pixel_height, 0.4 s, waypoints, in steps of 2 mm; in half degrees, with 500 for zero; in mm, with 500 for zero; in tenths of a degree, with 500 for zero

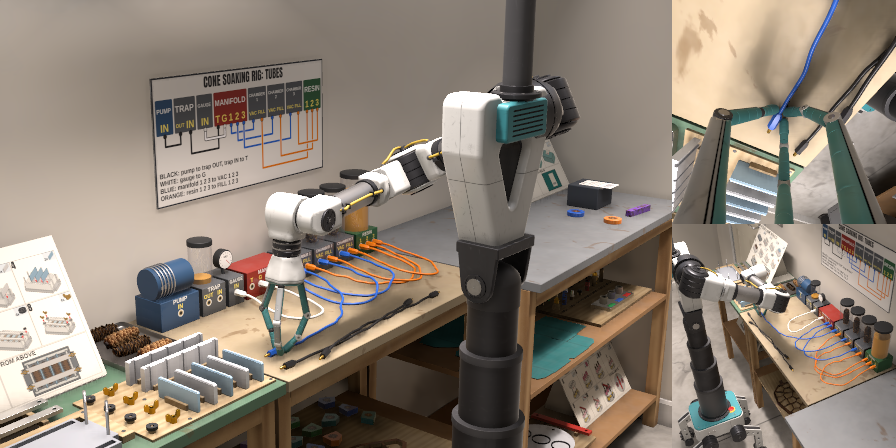R -114 772 1827, -5 100 -6, 75 0 -66, 10, tips 0 -15 200, 4 2 199, -12 7 200. Base. Camera 1634, 0 26 96, 100 0 0

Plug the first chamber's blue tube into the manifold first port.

R282331447500503500490t500511496i486492494m514492494 B500500500
